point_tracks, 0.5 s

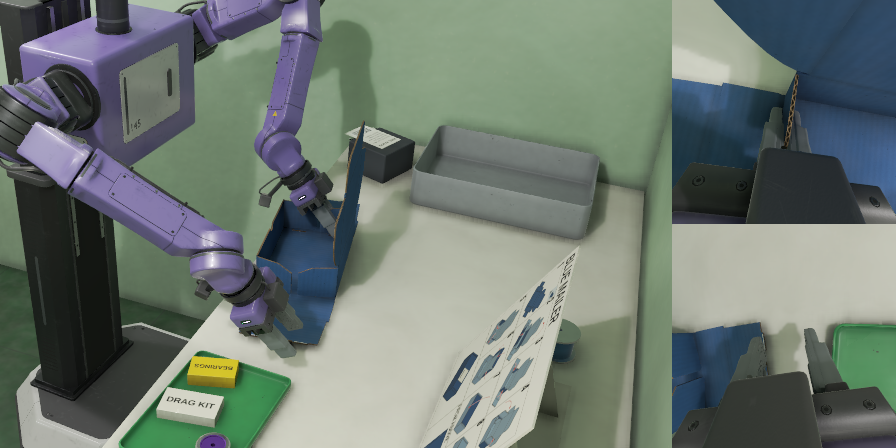R -76 183 1359, 48 65 59, -17 73 -67, 44. L 0 7 1738, 56 76 33, -15 48 -86, 6. Base. Camera 1670, 7 -86 -51
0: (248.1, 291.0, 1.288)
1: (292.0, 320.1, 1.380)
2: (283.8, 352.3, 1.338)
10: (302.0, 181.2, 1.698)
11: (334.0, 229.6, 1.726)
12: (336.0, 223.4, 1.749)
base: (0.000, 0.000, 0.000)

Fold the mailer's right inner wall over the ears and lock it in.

0: (247.6, 300.0, 1.313)
1: (294.0, 312.2, 1.413)
2: (286.3, 347.8, 1.384)
10: (305.7, 178.7, 1.725)
11: (335.6, 229.1, 1.732)
12: (336.9, 226.6, 1.752)
